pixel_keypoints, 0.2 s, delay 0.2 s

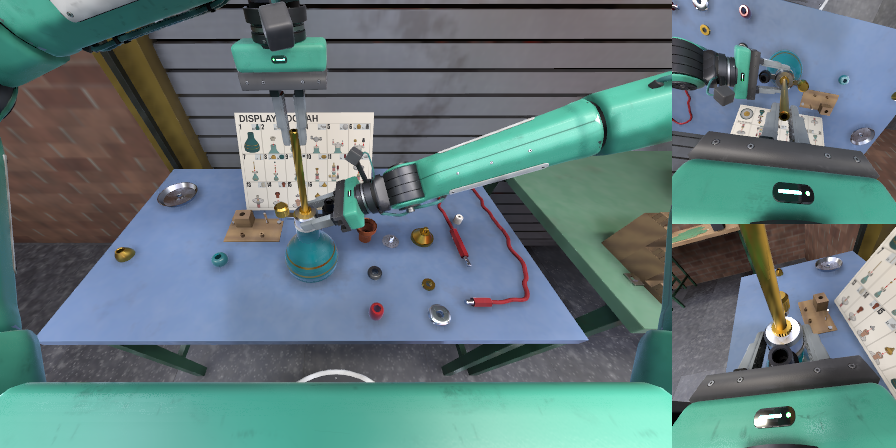R -59 -20 497, -90 24 35, 6 -75 66, 53. L -67 -142 362, 1 67 74, -100 1 0, 15. Base. Head 0 48. Camera 543, 0 -67 -75

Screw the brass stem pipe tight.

R522467511471506519475475506 L443227498454365512463370485 B500500500
